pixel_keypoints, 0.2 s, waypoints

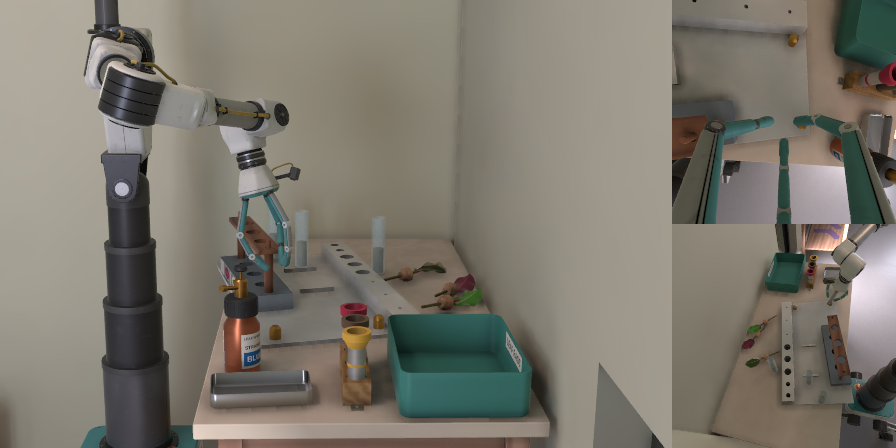R -121 79 2042, 24 97 6, -30 14 -94, 35, tips 0 -24 200, 20 11 199, -20 12 200. Base. Camera 705, 0 -97 -24

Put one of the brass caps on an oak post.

R425508480445588481433597478t500499500i502501500m498501501 B500500500
